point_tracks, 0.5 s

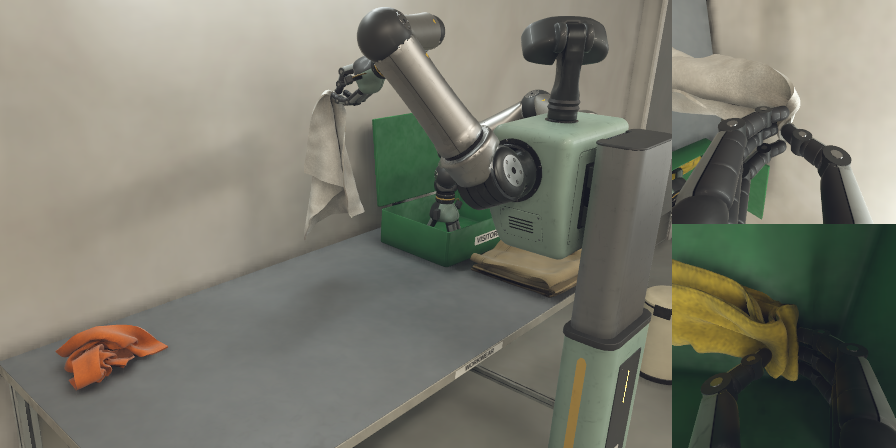R 338 67 2123, -2 94 34, 80 22 -56, 27, tips 0 -23 145, 23 22 147, 0 22 147, -23 22 147. L 12 -335 1688, -62 24 74, -37 -93 0, 2, tips 0 6 143, 23 -4 144, 0 -14 147, -23 -3 144. Base. Camera 814, 2 -94 -34
0: (443.3, 208.3, 2.082)
1: (434.1, 242.1, 2.136)
2: (447.1, 245.6, 2.110)
3: (0.000, -0.023, 0.145)
4: (0.023, 0.022, 0.147)
5: (0.000, 0.022, 0.147)
6: (-0.023, 0.022, 0.147)
10: (371.2, 71.6, 1.599)
11: (338.2, 87.1, 1.688)
12: (341.4, 95.1, 1.688)
13: (0.000, 0.006, 0.143)
14: (0.023, -0.004, 0.144)
15: (0.000, -0.014, 0.147)
16: (-0.023, -0.003, 0.144)
base: (0.000, 0.000, 0.000)

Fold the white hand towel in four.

0: (443.9, 204.0, 2.077)
1: (433.7, 237.7, 2.134)
2: (448.7, 241.7, 2.103)
3: (0.000, -0.027, 0.145)
4: (0.023, 0.026, 0.147)
5: (0.000, 0.026, 0.147)
6: (-0.023, 0.026, 0.147)
10: (371.3, 71.6, 1.599)
11: (338.5, 87.4, 1.688)
12: (341.3, 94.7, 1.688)
13: (0.000, -0.004, 0.138)
14: (0.023, -0.002, 0.143)
15: (0.000, -0.003, 0.143)
16: (-0.023, -0.002, 0.144)
